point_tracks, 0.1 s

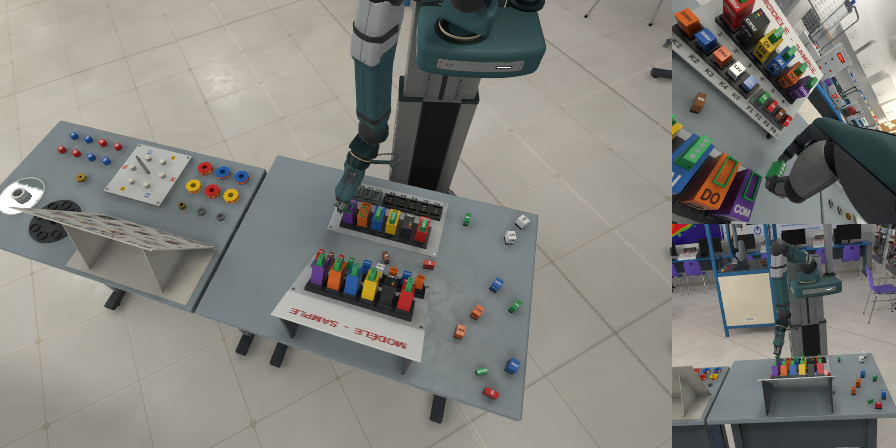R 24 -54 1110, -12 43 89, -52 74 -43, 11, tips 16 29 124, 15 66 125, 7 44 63. Base. Camera 1044, -5 -51 -86
0: (349.7, 181.5, 1.003)
1: (346.1, 199.9, 1.117)
2: (340.6, 207.9, 1.103)
3: (0.016, 0.029, 0.124)
4: (0.015, 0.066, 0.125)
5: (0.007, 0.044, 0.063)
base: (0.000, 0.000, 0.000)

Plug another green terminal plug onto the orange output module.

0: (367.0, 181.5, 1.003)
1: (358.7, 201.0, 1.114)
2: (356.0, 206.4, 1.105)
3: (0.018, 0.051, 0.117)
4: (0.018, 0.044, 0.118)
